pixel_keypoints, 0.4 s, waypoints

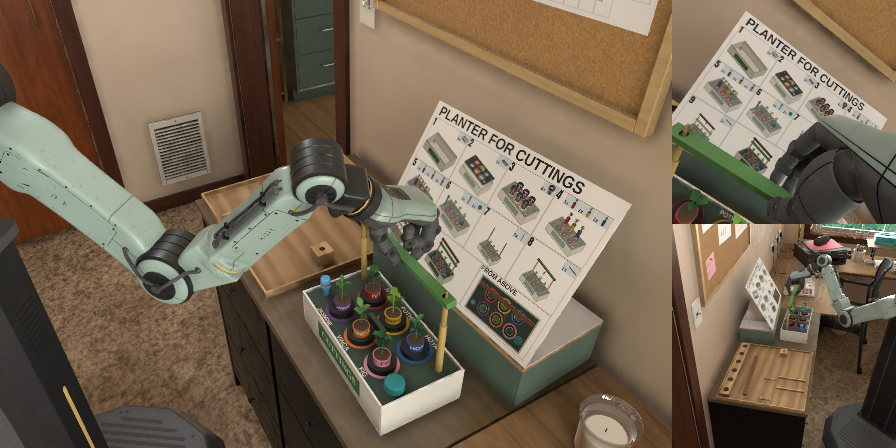R 110 43 933, 14 74 66, 89 -39 24, 13, tips 19 39 149, 31 71 151, 8 72 150, -13 52 67. Base. Camera 1604, -2 -80 -60

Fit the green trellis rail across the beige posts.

R571450507563541503574535501t503512497i499492497m500496498r500500500 B500500500
